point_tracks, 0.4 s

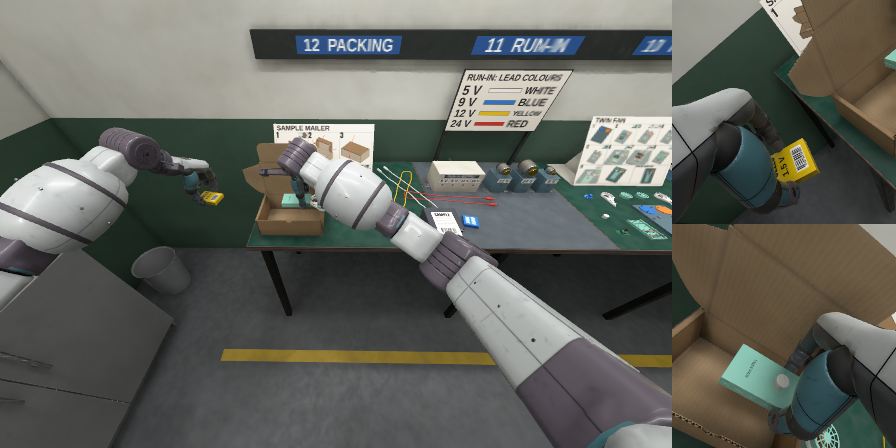R -115 -92 811, 1 70 72, 1 -72 70, 30, tips 21 25 153, 21 96 155, 9 56 78. L -435 -97 758, 0 70 71, -19 70 -69, 26, tips 21 -28 153, 22 -93 154, 9 -56 78. Base. Head 0 46. Camera 646, 0 -69 -72
0: (299.3, 168.8, 0.725)
1: (302.5, 202.1, 0.794)
2: (304.0, 193.3, 0.829)
3: (0.021, 0.025, 0.153)
4: (0.021, 0.096, 0.155)
5: (0.009, 0.056, 0.078)
10: (190.2, 162.7, 0.672)
11: (202.4, 198.6, 0.742)
12: (210.2, 190.4, 0.773)
13: (0.021, -0.028, 0.153)
14: (0.022, -0.093, 0.154)
15: (0.009, -0.056, 0.078)
base: (0.000, 0.000, 0.000)
head: (0.002, 0.802)

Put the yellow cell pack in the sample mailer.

0: (284.6, 167.8, 0.727)
1: (289.3, 199.7, 0.801)
2: (290.7, 193.5, 0.825)
3: (0.021, 0.041, 0.150)
4: (0.023, 0.079, 0.152)
10: (190.1, 162.5, 0.672)
11: (203.7, 197.0, 0.747)
12: (208.9, 191.5, 0.768)
13: (0.023, -0.043, 0.150)
14: (0.024, -0.077, 0.151)
